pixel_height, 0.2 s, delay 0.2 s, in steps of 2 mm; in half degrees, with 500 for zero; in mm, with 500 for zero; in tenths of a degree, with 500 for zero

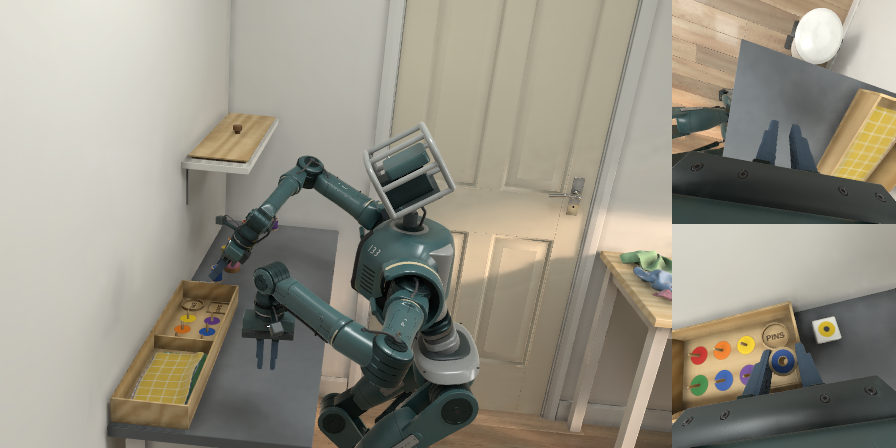R -276 860 1745, -57 82 4, 6 0 100, 31. L -83 838 1269, 0 100 -1, -100 0 -3, 17. Base. Camera 1752, 3 36 93, 100 -9 0

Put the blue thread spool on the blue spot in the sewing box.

R210279447500500500469 L265362457
